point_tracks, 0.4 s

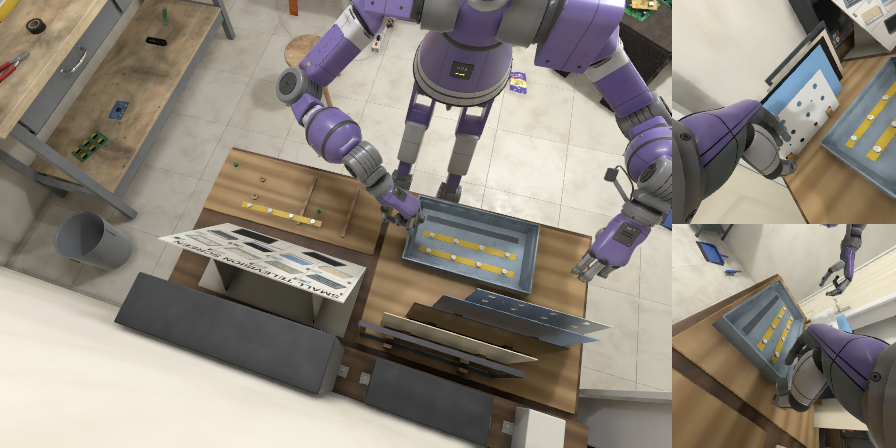R 166 5 984, 2 69 72, 95 21 -22, 13, tips 17 27 106, 17 67 108, 6 43 74, -10 40 66. L 540 89 832, 0 55 83, 62 -65 43, 30, tips 15 -25 124, 23 -70 126, 7 -70 125, -10 -40 67. Camera 1853, -7 -38 -92
0: (404.9, 189.8, 0.897)
1: (393.3, 223.4, 0.988)
2: (405.8, 226.1, 0.981)
3: (0.017, 0.027, 0.106)
4: (0.017, 0.067, 0.108)
5: (0.006, 0.043, 0.074)
6: (-0.010, 0.040, 0.066)
10: (616.5, 234.6, 0.732)
11: (586.6, 255.8, 0.843)
12: (578.7, 271.7, 0.821)
13: (0.015, -0.025, 0.124)
14: (0.023, -0.070, 0.126)
15: (0.007, -0.070, 0.125)
16: (-0.010, -0.040, 0.067)

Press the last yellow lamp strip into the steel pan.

0: (363.1, 183.0, 0.913)
1: (355.0, 217.7, 1.001)
2: (367.2, 220.3, 0.994)
3: (0.017, 0.027, 0.107)
4: (0.017, 0.066, 0.107)
5: (0.006, 0.044, 0.073)
6: (-0.010, 0.040, 0.065)
10: (616.3, 234.5, 0.732)
11: (586.5, 255.6, 0.843)
12: (578.6, 271.6, 0.821)
14: (0.023, -0.069, 0.125)
